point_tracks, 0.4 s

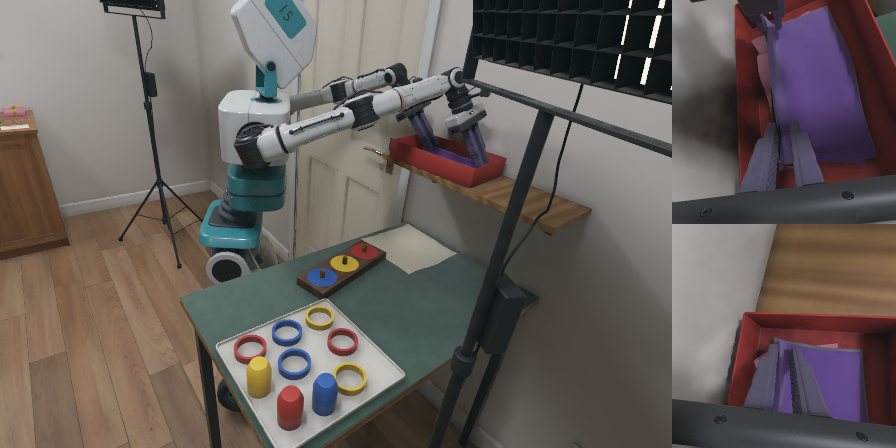R 448 -193 1177, 43 87 25, -75 49 -45, 16. L 323 -271 1297, 49 86 13, -75 49 -45, 16. Base. Camera 723, 8 -87 -48
0: (467.4, 123.8, 1.147)
1: (484.0, 157.8, 1.185)
2: (477.3, 162.7, 1.169)
10: (413.8, 111.2, 1.281)
11: (426.8, 145.2, 1.289)
12: (433.5, 141.0, 1.305)
base: (0.000, 0.000, 0.000)

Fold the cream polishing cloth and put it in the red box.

0: (467.8, 124.0, 1.145)
1: (486.1, 156.2, 1.186)
2: (479.3, 162.0, 1.172)
10: (413.6, 111.1, 1.281)
11: (428.4, 144.3, 1.293)
12: (435.1, 139.3, 1.307)
